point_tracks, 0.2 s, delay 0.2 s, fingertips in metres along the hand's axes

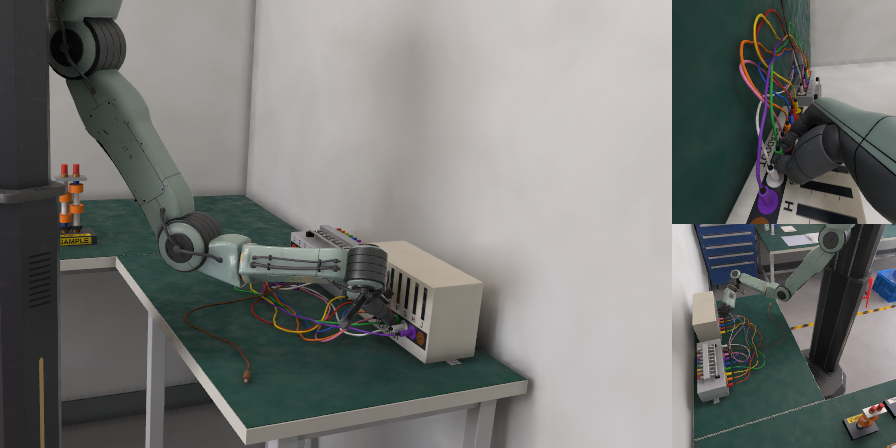R 110 195 1680, 56 61 56, -49 -30 82, 0, tips 23 47 147, 23 71 151, 9 54 76, -13 52 67. Base. Camera 663, 8 -96 -26
0: (356.7, 284.7, 1.613)
1: (391.2, 319.8, 1.672)
2: (385.9, 315.9, 1.688)
3 thumb: (0.023, 0.047, 0.147)
4 index: (0.023, 0.071, 0.151)
5 middle: (0.009, 0.054, 0.076)
6 ring: (-0.013, 0.052, 0.067)
base: (0.000, 0.000, 0.000)

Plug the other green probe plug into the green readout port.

0: (354.9, 286.0, 1.614)
1: (390.1, 320.7, 1.673)
2: (384.9, 316.9, 1.689)
3 thumb: (0.023, 0.075, 0.135)
4 index: (0.027, 0.036, 0.135)
5 middle: (0.009, 0.054, 0.075)
